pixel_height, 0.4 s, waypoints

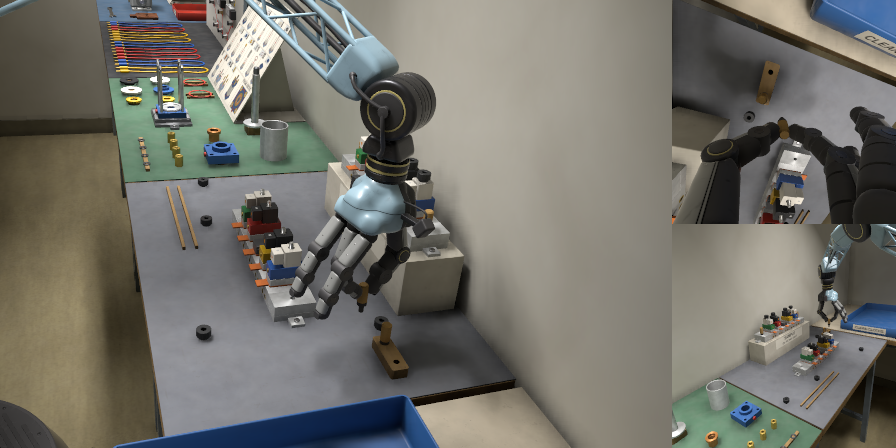R 92 558 857, -6 100 -5, -82 -8 -56, 8, tips 0 -17 174, 30 95 176, 0 14 177, -30 99 175. Camera 681, 4 47 88, 100 -9 0

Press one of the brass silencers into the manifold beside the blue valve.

R308265106500500501492t500536478i500500500m500447460r500499500
